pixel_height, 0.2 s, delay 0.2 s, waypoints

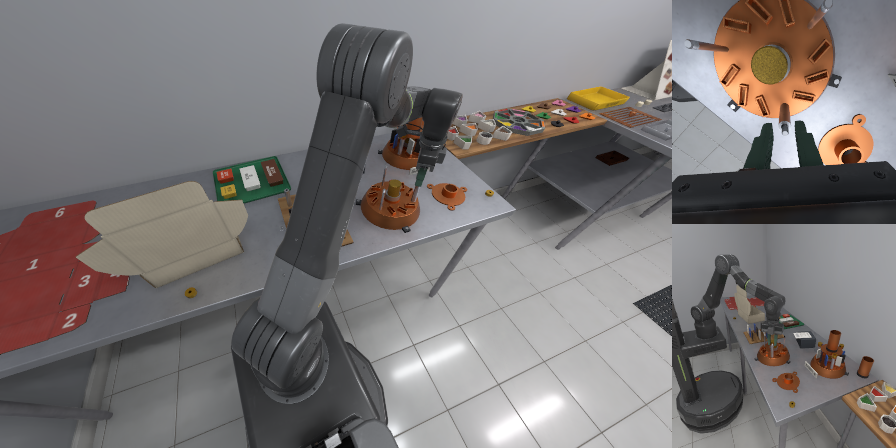R 263 496 608, 0 100 0, 33 0 94, 24. Base. Head -26 49. Camera 636, 0 76 65, 100 0 0

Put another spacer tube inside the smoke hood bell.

R397171160500501500508
